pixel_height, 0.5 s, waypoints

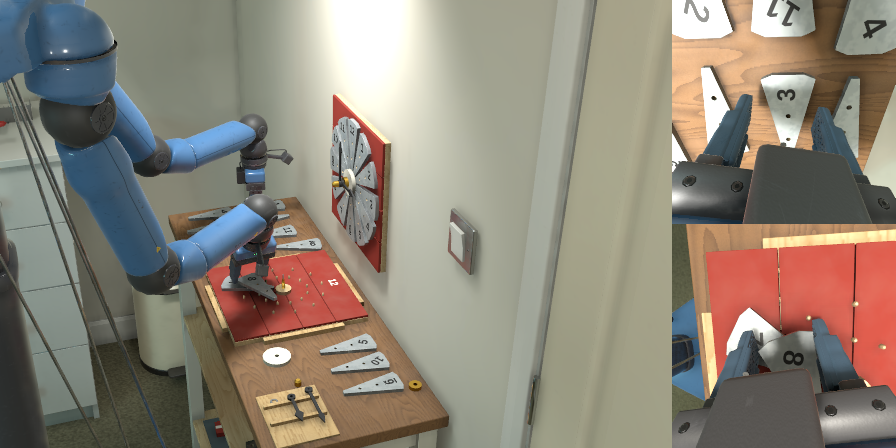R -193 1060 1729, -19 91 38, 89 -1 46, 53. L -199 1060 2056, 0 100 0, -14 0 99, 59. Base. Camera 1106, 0 47 88, 100 -1 0

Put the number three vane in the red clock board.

R241259048499479500491 L255207046 B500500500
